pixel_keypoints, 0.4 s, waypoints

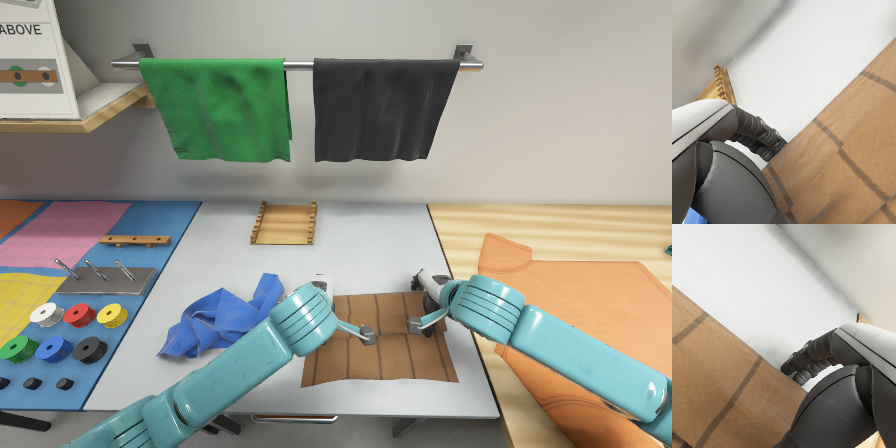R 183 176 549, 0 72 70, 1 -70 72, 88, tips 15 -4 125, 21 99 126, 4 98 125. L -24 185 540, 0 72 70, -1 70 -72, 89, tips 15 5 125, 21 -99 126, 4 -100 126. Base. Head 0 45. Camera 1289, 0 -71 -71

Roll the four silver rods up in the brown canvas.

R600571505590655509579589500t500503499i500496499m500495500 L485581504486666509488597499t500496501i500504500m500505499 B500500500 E500500
